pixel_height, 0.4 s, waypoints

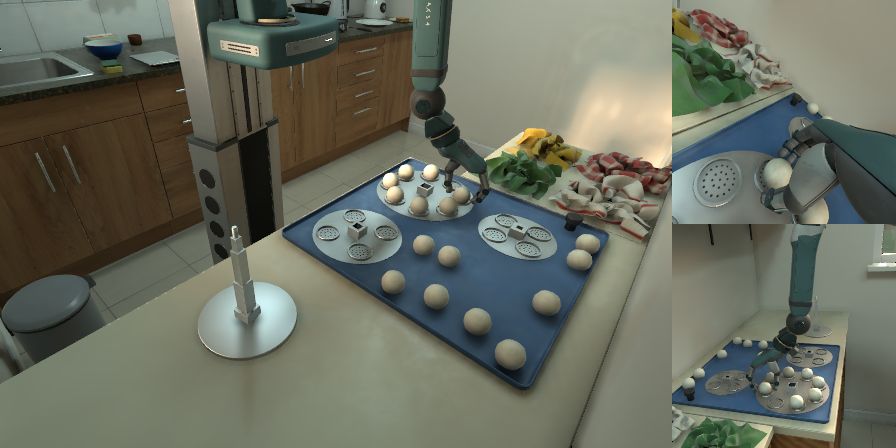R 320 462 783, 6 99 9, 83 0 -56, 48, tips 15 15 124, 22 79 126, 4 78 125. Base. Camera 494, 2 59 81, 100 -3 0

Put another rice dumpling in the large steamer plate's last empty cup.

R464183058500502500501t500500500i500500500m500500500 B500500500
